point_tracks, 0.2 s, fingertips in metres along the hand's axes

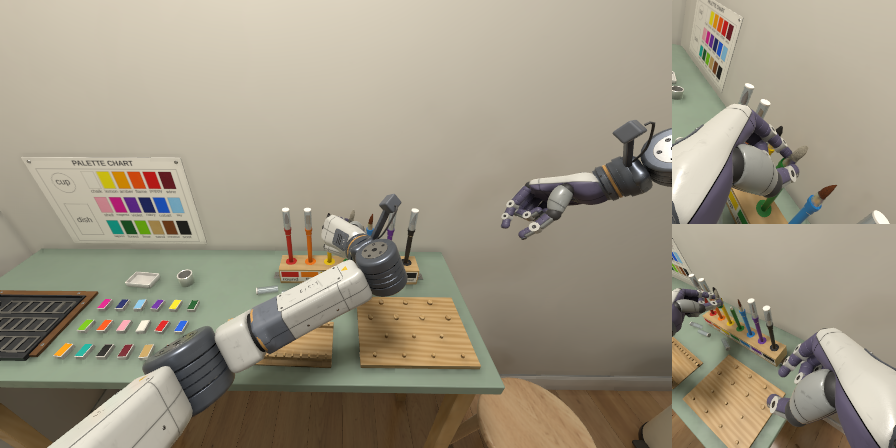R 340 6 532, -57 79 22, -29 -45 84, 13, tips 15 27 125, 15 67 126, 6 43 74, -10 40 66, -21 39 59. L 32 -2 662, 26 -13 96, 93 31 -21, 2, tips 16 -34 124, 16 -58 126, 7 -44 65, -10 -42 58, -22 -41 53. Base. Camera 557, 0 -84 -55
0: (563.4, 173.0, 0.505)
1: (523.1, 230.2, 0.518)
2: (508.6, 222.2, 0.545)
3 thumb: (0.015, 0.027, 0.125)
4 index: (0.015, 0.067, 0.126)
5 middle: (0.006, 0.043, 0.074)
6 ring: (-0.010, 0.040, 0.066)
7 little: (-0.021, 0.039, 0.059)
10: (335.2, 230.1, 0.548)
11: (353.1, 223.7, 0.660)
12: (344.4, 220.8, 0.665)
13 thumb: (0.016, -0.034, 0.124)
14 index: (0.016, -0.058, 0.126)
15 middle: (0.007, -0.044, 0.065)
16 ring: (-0.010, -0.042, 0.058)
17 little: (-0.022, -0.041, 0.053)
base: (0.000, 0.000, 0.000)

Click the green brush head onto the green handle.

0: (563.2, 173.1, 0.505)
1: (523.0, 230.3, 0.518)
2: (508.4, 222.3, 0.546)
5 middle: (0.006, 0.044, 0.073)
10: (338.0, 232.9, 0.566)
11: (353.0, 221.7, 0.678)
12: (344.9, 220.1, 0.682)
13 thumb: (0.017, -0.042, 0.122)
14 index: (0.017, -0.051, 0.124)
16 ring: (-0.010, -0.041, 0.058)
17 little: (-0.021, -0.041, 0.052)
